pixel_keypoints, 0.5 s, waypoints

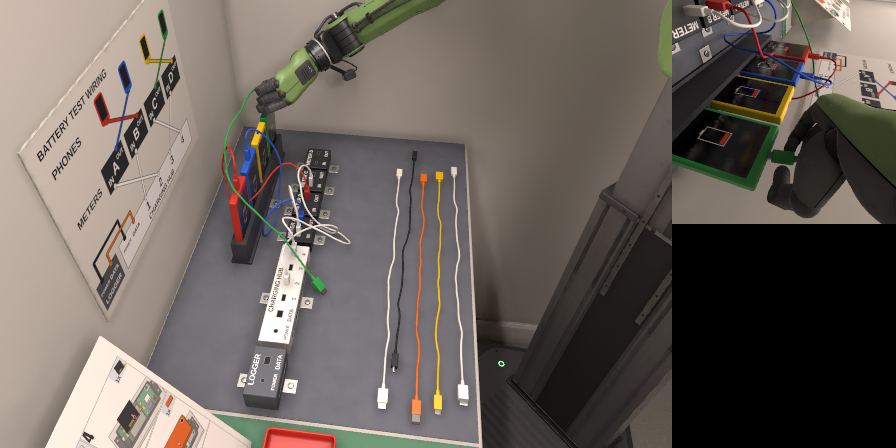R -159 -252 1138, -86 21 47, -20 71 -68, 7, tips 18 31 106, 18 63 107, 6 43 73, -10 40 66. Base. Camera 824, 0 -69 -73

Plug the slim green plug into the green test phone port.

R467276485423303491418317487t500500500i499500501m500500501r500500501 B500500500
